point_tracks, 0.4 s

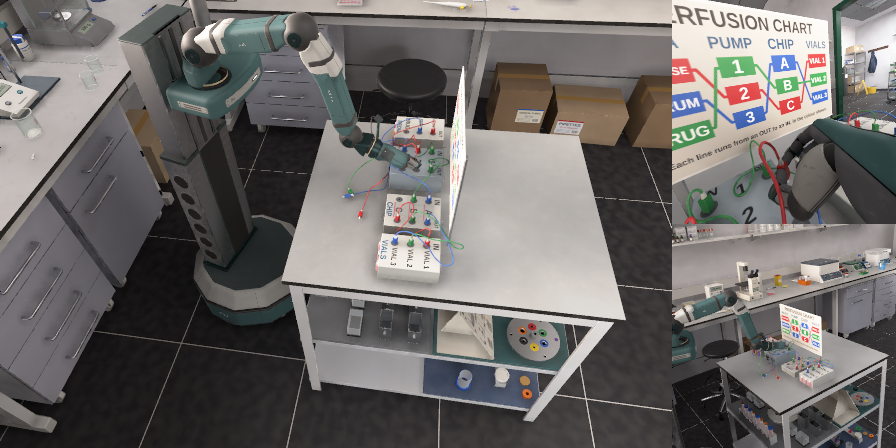R 265 -201 1547, 77 13 62, 46 56 -69, 2, tips 18 34 107, 18 56 109, 7 45 63. Base. Camera 1173, -5 -65 -76
0: (390.3, 153.4, 1.472)
1: (413.9, 160.0, 1.554)
2: (417.8, 163.2, 1.539)
3: (0.018, 0.034, 0.107)
4: (0.018, 0.056, 0.109)
5: (0.007, 0.045, 0.063)
base: (0.000, 0.000, 0.000)

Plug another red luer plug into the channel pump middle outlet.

0: (392.9, 156.4, 1.487)
1: (416.9, 161.2, 1.568)
2: (420.4, 164.3, 1.554)
3: (0.020, 0.051, 0.096)
4: (0.022, 0.039, 0.098)
5: (0.007, 0.045, 0.062)
